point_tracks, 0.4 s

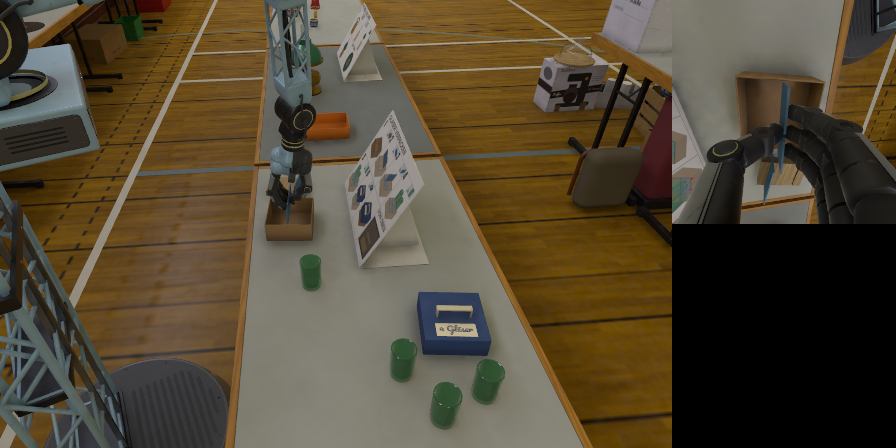R -137 -78 1365, -13 73 67, -99 -8 -10, 0, tips 0 -13 175, 30 10 178, 0 10 178, -30 9 178. Base. Camera 893, -1 -79 -62
0: (290.2, 162.1, 1.284)
1: (291.0, 196.4, 1.366)
2: (284.1, 195.8, 1.364)
3: (0.000, -0.013, 0.175)
4: (0.030, 0.010, 0.178)
5: (0.000, 0.010, 0.178)
6: (-0.030, 0.009, 0.178)
base: (0.000, 0.000, 0.000)

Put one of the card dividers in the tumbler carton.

0: (291.0, 164.9, 1.300)
1: (291.5, 200.1, 1.376)
2: (284.6, 199.5, 1.374)
3: (0.000, -0.007, 0.173)
4: (0.030, 0.008, 0.177)
5: (0.000, 0.007, 0.177)
6: (-0.030, 0.005, 0.176)
